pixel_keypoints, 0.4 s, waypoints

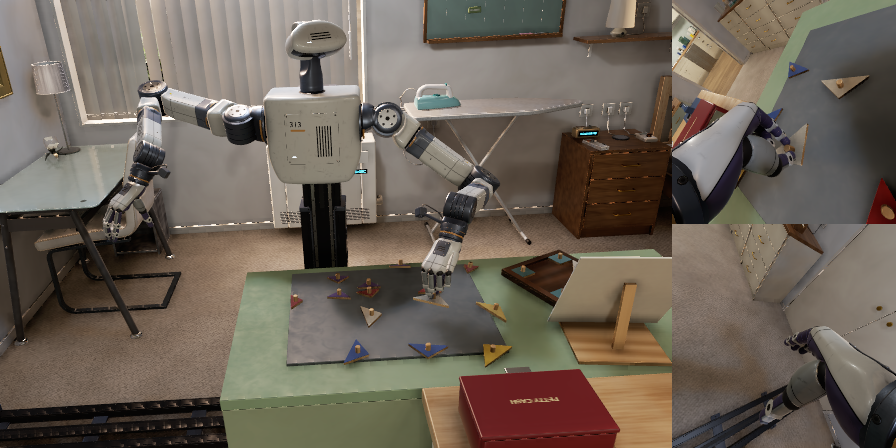R -589 19 1609, 5 91 41, -67 33 -66, 96, tips 15 -12 123, 21 106 124, 4 106 125, -13 107 122, -28 104 102. L 245 171 1401, 6 91 41, 60 -36 72, 1, tips 15 -35 124, 16 -58 125, 7 -44 71, -10 -40 63, -22 -39 57. Base. Camera 1684, -4 -91 -42

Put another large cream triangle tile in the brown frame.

R288450500315498500278519500 L653521526652582522648585529t500497499i500503499m500500500r500500501l500500500 B500500500
